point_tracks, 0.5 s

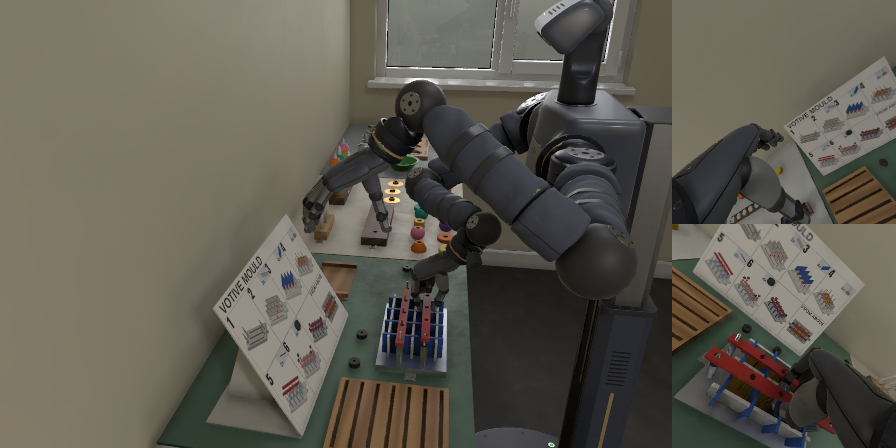R 203 185 1329, -2 91 40, -98 -9 17, 6, tips 15 31 124, 16 59 126, 7 45 63, -10 43 56, -22 42 51. L 21 -2 943, 1 91 41, 98 6 -16, 96, tips 15 12 123, 21 -106 124, 4 -106 125, -13 -107 122, -28 -104 102. Base. Camera 813, -1 -91 -41
0: (429.6, 257.4, 1.281)
1: (430.9, 305.5, 1.327)
2: (419.4, 304.2, 1.331)
3: (0.015, 0.031, 0.124)
4: (0.016, 0.059, 0.126)
5: (0.007, 0.045, 0.063)
6: (-0.010, 0.043, 0.056)
7: (-0.022, 0.042, 0.051)
10: (348.2, 149.8, 0.894)
11: (384.3, 224.4, 0.934)
12: (312.6, 219.7, 0.952)
13: (0.015, 0.012, 0.123)
14: (0.021, -0.106, 0.124)
15: (0.004, -0.106, 0.125)
16: (-0.013, -0.107, 0.122)
17: (-0.028, -0.104, 0.102)
base: (0.000, 0.000, 0.000)

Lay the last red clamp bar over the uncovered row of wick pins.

0: (429.3, 259.4, 1.282)
1: (429.4, 307.2, 1.329)
2: (420.5, 306.2, 1.332)
3: (0.016, 0.043, 0.121)
4: (0.018, 0.046, 0.121)
7: (-0.021, 0.042, 0.050)
10: (348.3, 149.7, 0.894)
11: (384.4, 224.2, 0.934)
12: (312.7, 219.6, 0.953)
